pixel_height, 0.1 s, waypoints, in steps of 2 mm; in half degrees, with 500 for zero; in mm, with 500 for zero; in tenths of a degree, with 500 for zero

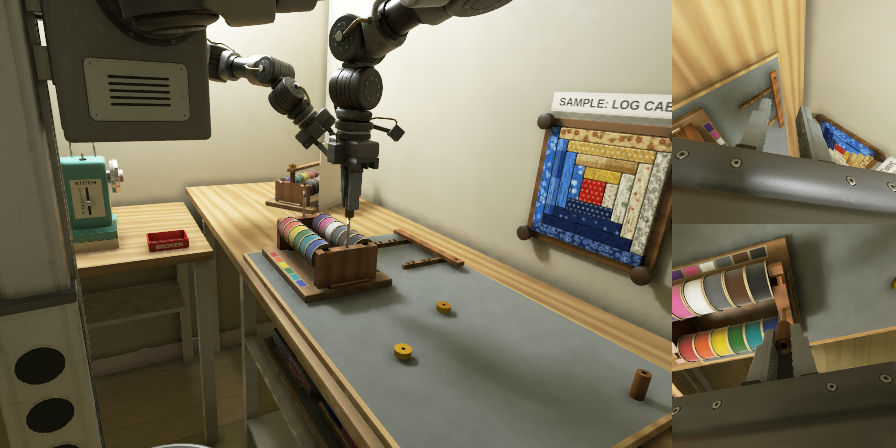R 36 205 773, 0 100 0, 47 0 -88, 16. L 18 170 1143, 71 71 1, 71 -71 3, 30. Base. Camera 1206, 1 31 95, 100 -4 0

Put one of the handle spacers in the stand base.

R349206496500500500484 L339154518500500499500 B500500500
